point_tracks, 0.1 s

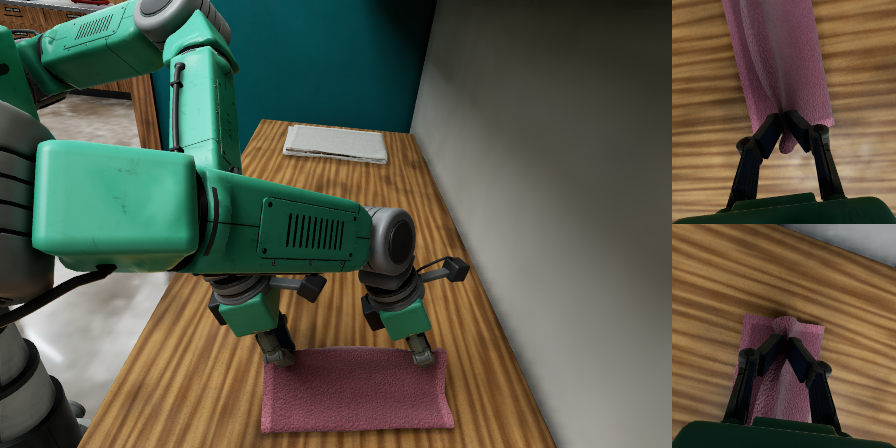R 123 181 539, 38 76 53, 6 55 -83, 7. L -69 173 515, 29 79 54, 6 55 -83, 6. Base. Camera 506, 10 -84 -54
0: (397.2, 295.4, 0.476)
1: (419.9, 344.1, 0.550)
2: (424.6, 359.7, 0.528)
10: (247.4, 289.6, 0.450)
11: (283.5, 359.9, 0.504)
12: (284.5, 343.7, 0.526)
base: (0.000, 0.000, 0.000)

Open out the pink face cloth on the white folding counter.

0: (388.6, 281.1, 0.454)
1: (411.3, 339.1, 0.523)
2: (413.2, 355.5, 0.500)
10: (234.8, 259.7, 0.449)
11: (267.0, 337.7, 0.498)
12: (271.5, 322.4, 0.520)
